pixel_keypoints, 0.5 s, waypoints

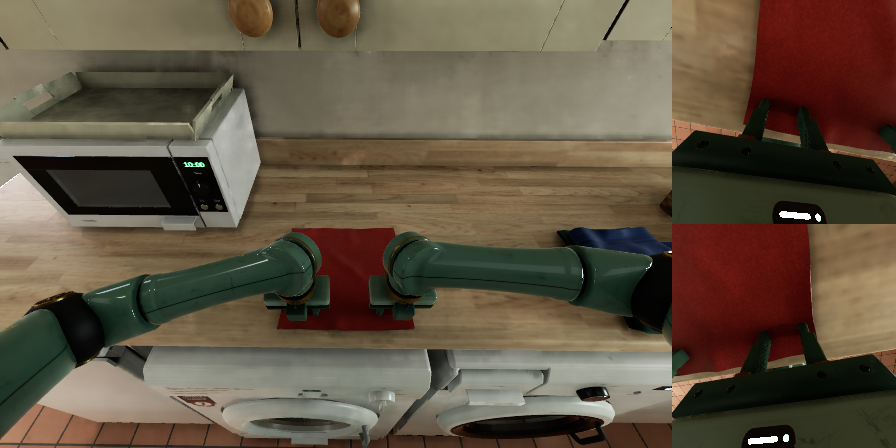R 115 176 576, 0 58 82, 100 -1 0, 40. L -67 177 575, 0 58 82, 100 -1 1, 40. Base. Head 0 46. Camera 1462, 0 -70 -72

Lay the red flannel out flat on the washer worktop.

R569605479543637483572637482 L460604484482636486452636486 B500500500
